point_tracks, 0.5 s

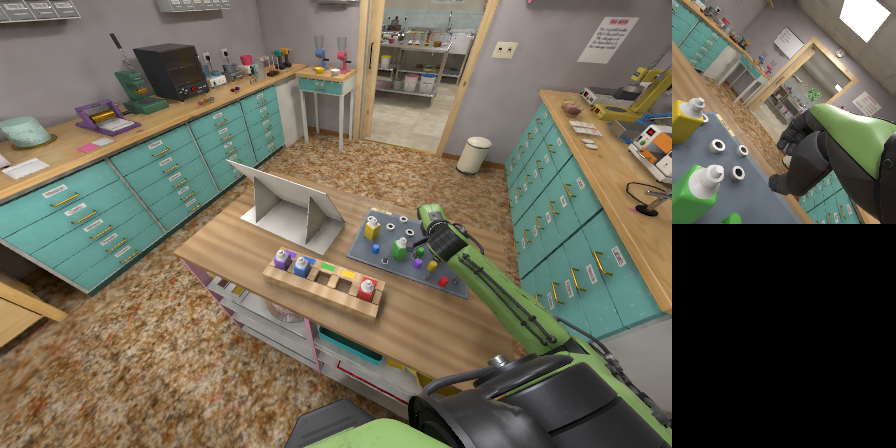R 285 1 730, 22 28 93, 0 -96 29, 36, tips 15 21 124, 24 72 125, 6 72 125, -10 40 66. Base. Head -17 46. Camera 686, 0 -70 -72
0: (429.0, 211.1, 0.618)
1: (423.5, 231.7, 0.722)
2: (421.6, 215.3, 0.738)
3: (0.015, 0.021, 0.124)
4: (0.024, 0.072, 0.125)
5: (0.006, 0.072, 0.125)
6: (-0.010, 0.040, 0.066)
base: (0.000, 0.000, 0.000)
head: (-0.301, 0.801)

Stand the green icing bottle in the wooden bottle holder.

0: (424.6, 207.1, 0.634)
1: (416.2, 233.9, 0.727)
2: (419.2, 219.3, 0.749)
3: (0.015, 0.022, 0.124)
4: (0.024, 0.073, 0.125)
6: (-0.010, 0.039, 0.066)
